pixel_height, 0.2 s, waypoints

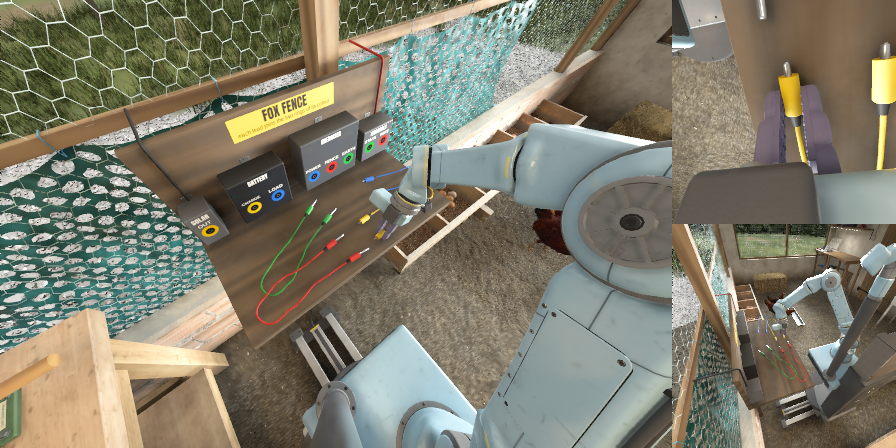R 124 491 287, -33 91 -27, -63 0 78, 12. Camera 506, 0 84 54, 100 0 0

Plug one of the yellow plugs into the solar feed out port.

R384232017500500500488
